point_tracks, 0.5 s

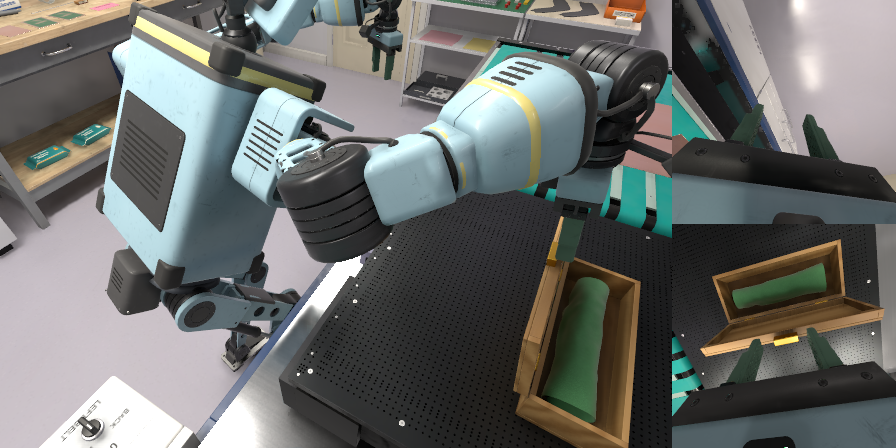R 317 15 527, 17 78 60, -54 58 -61, 62. L 139 -465 1188, -1 71 70, -48 -62 62, 56. Base. Camera 594, 1 -72 -69
0: (589.4, 155.3, 0.455)
1: (574.4, 216.9, 0.552)
2: (564.2, 253.4, 0.502)
10: (384.7, 28.4, 1.104)
11: (373.9, 65.7, 1.211)
12: (387.7, 75.1, 1.164)
base: (0.000, 0.000, 0.000)

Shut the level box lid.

0: (575.1, 179.9, 0.479)
1: (563.1, 234.6, 0.576)
2: (552.3, 271.2, 0.526)
10: (384.9, 28.5, 1.104)
11: (374.0, 65.8, 1.211)
12: (387.8, 75.2, 1.164)
